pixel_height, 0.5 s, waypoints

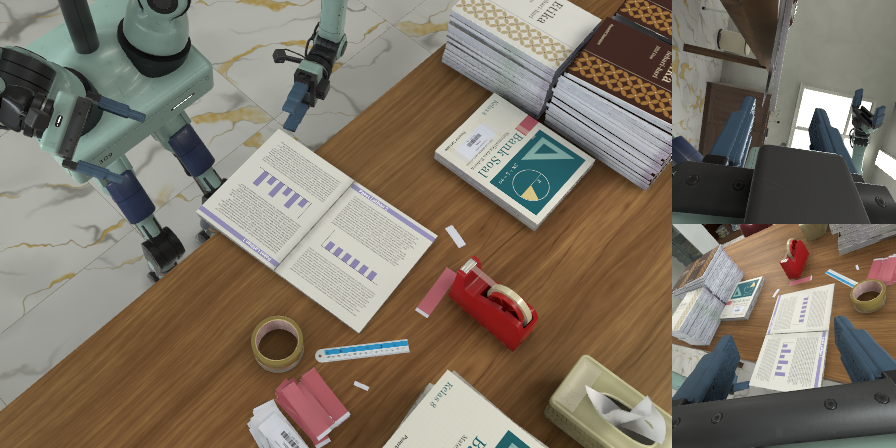R -332 1000 681, 91 40 -13, -29 35 -89, 94. L -95 1318 977, -38 0 -93, 3 -100 -1, 56. Camera 1340, 0 88 48, 100 0 0

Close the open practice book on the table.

R126146340 L289120011499501496500
